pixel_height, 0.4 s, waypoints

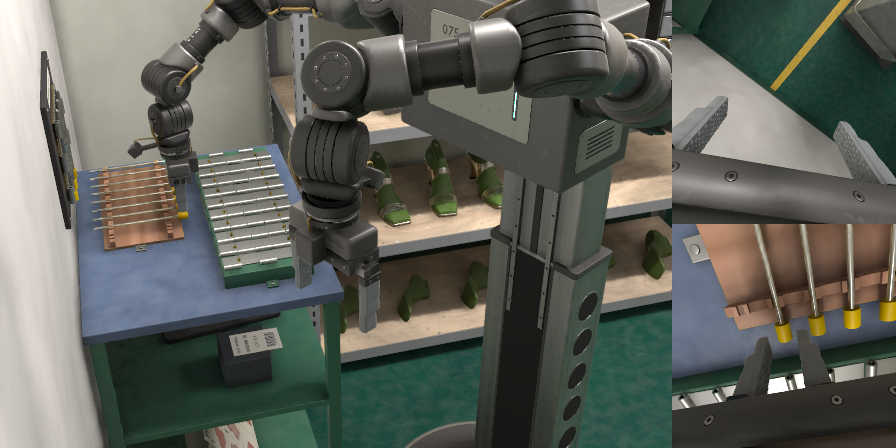R -363 1044 1735, 0 100 0, -25 0 97, 27. L -17 690 909, 0 100 0, 66 0 -75, 110. Base. Camera 1105, -1 54 84, 100 2 0

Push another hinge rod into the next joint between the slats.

R182213030500500500500 L333298414 B500500500
